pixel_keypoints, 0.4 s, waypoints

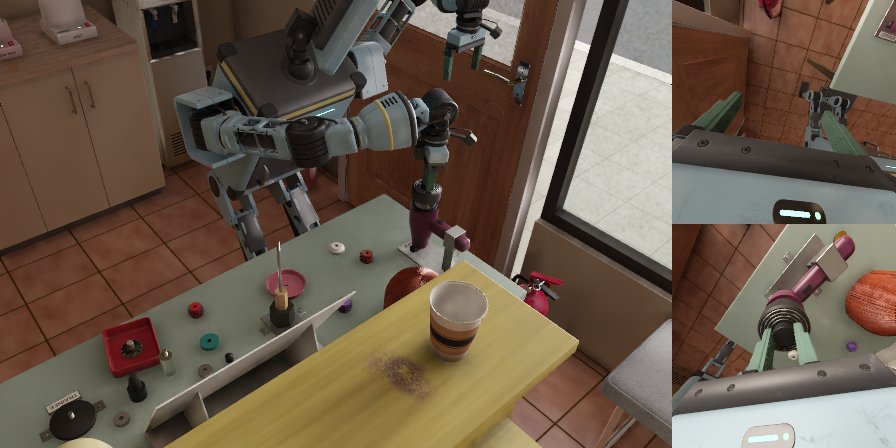R 232 -106 1520, -2 77 63, 10 63 -77, 28. L 358 -439 1726, -2 78 63, -77 39 -50, 110. Base. Camera 1900, 2 -78 -63

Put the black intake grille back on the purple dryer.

R595388510589444503591451517 L629209500 B500500500
